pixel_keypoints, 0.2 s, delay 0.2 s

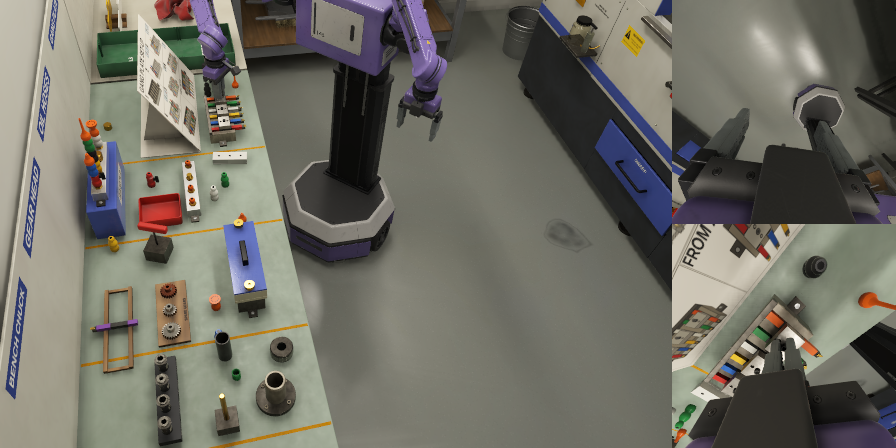R -404 -451 2013, -5 64 77, 39 -69 61, 8. L 235 -278 1696, -6 64 76, -85 -43 30, 94. Base. Camera 1351, 6 -64 -76

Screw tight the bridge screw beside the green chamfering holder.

R380260499384309496382298501 L586307500 B500500500
